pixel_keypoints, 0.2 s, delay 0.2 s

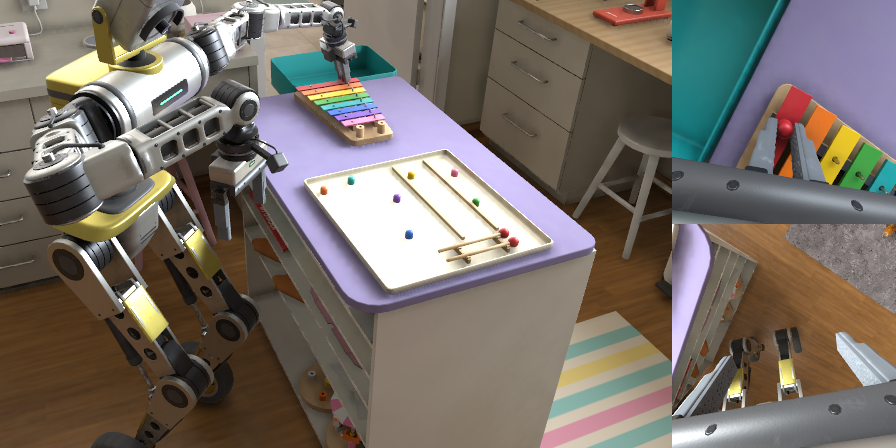R -161 -17 1236, -2 82 58, -40 52 -75, 110. L 24 -445 2165, 19 69 70, 63 46 -63, 17. Base. Camera 1719, 2 -82 -58

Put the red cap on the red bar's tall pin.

R402393500424456500387514500 L499228501513284499501275503 B500500500
